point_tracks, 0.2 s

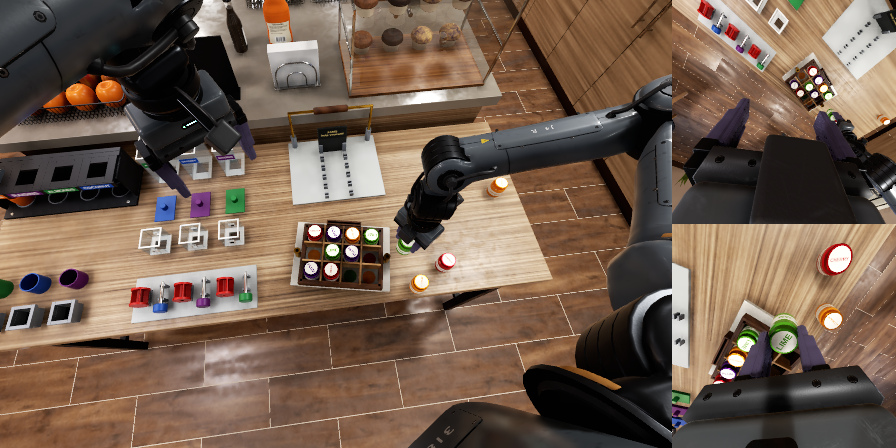R 179 39 755, 0 40 92, 66 69 -30, 38. L -170 -81 431, 0 40 91, 80 -55 24, 94. Base. Camera 1606, 0 -40 -91
0: (420.4, 218.9, 0.645)
1: (399.2, 230.8, 0.764)
2: (416.4, 247.5, 0.746)
10: (172.8, 99.4, 0.322)
11: (249.2, 145.6, 0.445)
12: (176.5, 186.6, 0.417)
base: (0.000, 0.000, 0.000)

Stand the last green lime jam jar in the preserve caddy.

0: (399.3, 226.8, 0.635)
1: (382.5, 239.2, 0.752)
2: (396.6, 253.4, 0.737)
10: (172.5, 99.3, 0.322)
11: (249.0, 145.5, 0.445)
12: (176.4, 186.5, 0.418)
